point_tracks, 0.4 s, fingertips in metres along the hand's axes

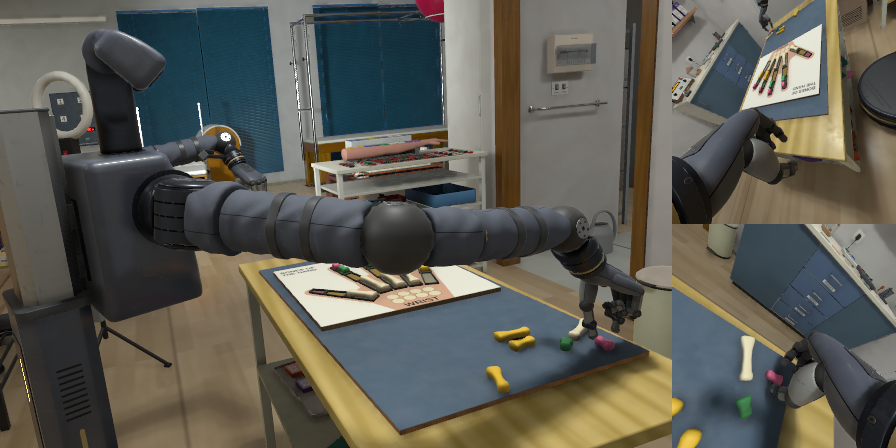R 460 178 921, 8 97 23, 94 -15 30, 19, tips 15 23 124, 15 71 126, 6 43 74, -10 40 66, -22 39 59. L -253 -47 1615, 8 97 23, -79 -8 61, 20, tips 15 -23 125, 15 -71 126, 7 -44 74, -10 -41 66, -21 -39 60. Base. Camera 463, -8 -97 -23
0: (606.0, 260.0, 0.894)
1: (594.5, 329.4, 0.915)
2: (612.6, 324.6, 0.927)
3 thumb: (0.015, 0.023, 0.124)
4 index: (0.015, 0.071, 0.126)
5 middle: (0.006, 0.043, 0.074)
6 ring: (-0.010, 0.040, 0.066)
7 little: (-0.022, 0.039, 0.059)
10: (245.9, 167.6, 1.587)
11: (246.0, 207.0, 1.627)
12: (255.2, 207.8, 1.603)
13 thumb: (0.015, -0.023, 0.125)
14 index: (0.015, -0.071, 0.126)
15 middle: (0.007, -0.044, 0.074)
16 ring: (-0.010, -0.041, 0.066)
17 little: (-0.021, -0.039, 0.060)
base: (0.000, 0.000, 0.000)

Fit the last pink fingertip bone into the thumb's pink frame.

0: (605.8, 267.7, 0.896)
1: (596.1, 336.2, 0.919)
2: (610.9, 332.3, 0.928)
3 thumb: (0.015, 0.028, 0.124)
4 index: (0.015, 0.066, 0.126)
13 thumb: (0.015, -0.022, 0.125)
14 index: (0.014, -0.072, 0.126)
15 middle: (0.007, -0.043, 0.073)
16 ring: (-0.010, -0.040, 0.065)
